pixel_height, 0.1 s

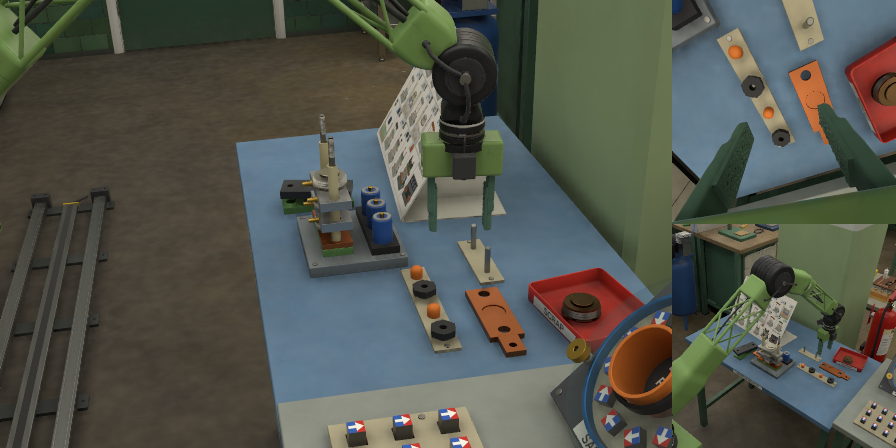R 150 653 1233, -1 100 0, 100 1 -1, 68. Base. Camera 793, -2 46 89, 100 5 0

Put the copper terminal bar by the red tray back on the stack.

R479252105501491499500
